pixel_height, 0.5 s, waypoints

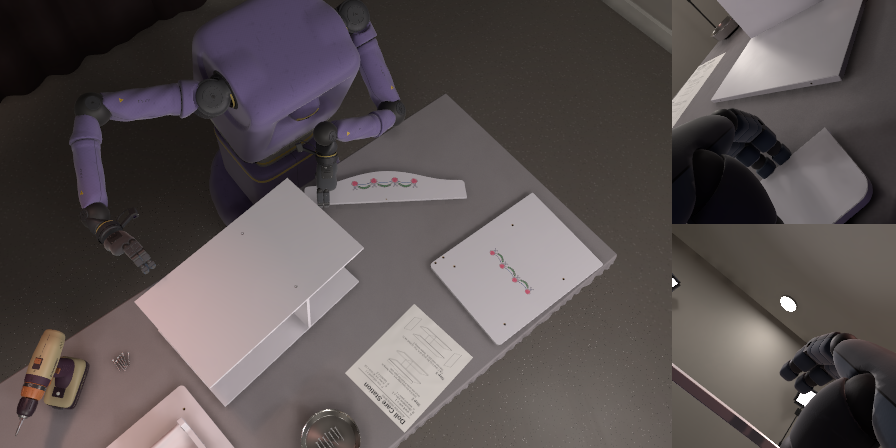R -437 1384 577, 60 49 -63, 32 -87 -37, 83, tips 17 -11 104, 26 92 107, 7 92 107. L -12 1626 923, 0 100 1, -9 -1 100, 62, tips 16 -2 106, 26 -79 106, 7 -79 106. Camera 1641, 2 89 45, 100 -2 0

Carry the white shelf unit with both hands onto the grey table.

R146265257i500500500m500500500 L328180016501485500486t501482500i500513499m500506500
